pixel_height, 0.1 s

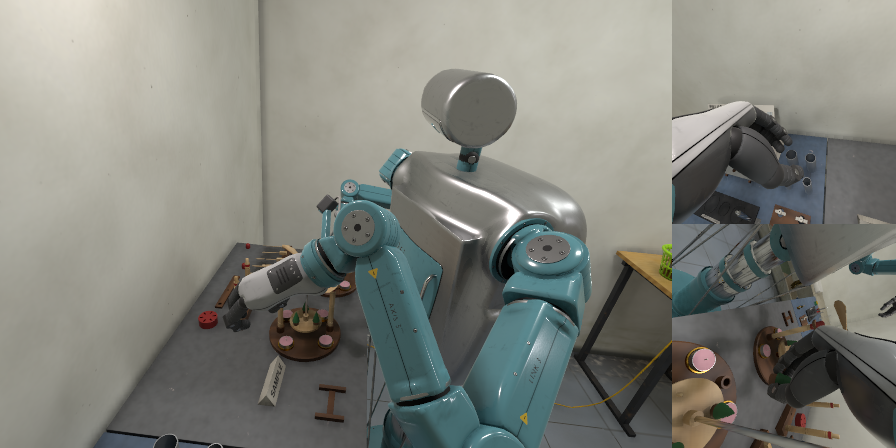R 37 617 1035, -39 91 -10, 18 -3 -98, 15, tips 15 32 124, 22 61 125, 4 62 126. L -91 356 410, -25 88 40, 85 0 53, 31, tips 15 -23 125, 22 -69 125, 4 -70 125. Base. Camera 784, 3 44 90, 100 -7 0

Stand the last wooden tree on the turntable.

R341255137500488503486t500503499i500498500m500498499 L257310428500500500501t500501500i500499500 B500500500
